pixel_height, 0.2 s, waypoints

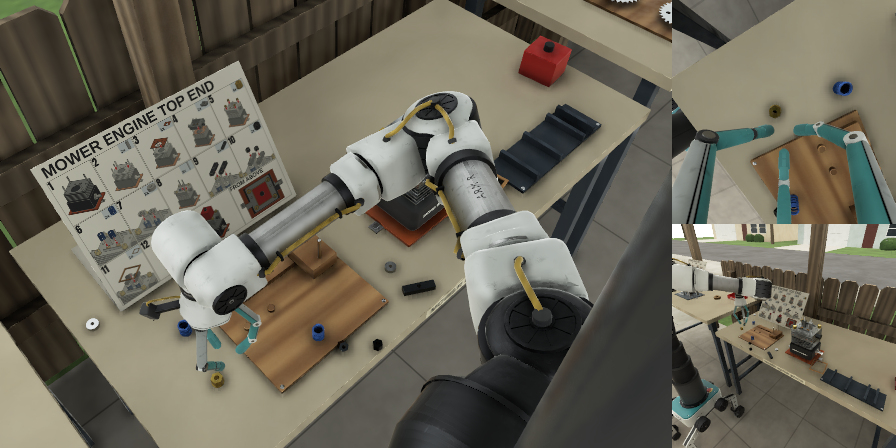R -183 957 486, 2 100 0, 25 -1 97, 31, tips 0 -22 199, 19 11 200, -19 11 200. Base. Camera 1024, 0 79 62, 100 0 0

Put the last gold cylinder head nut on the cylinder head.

R213367056500490502499t500499501i500500500m500500500 B500500500
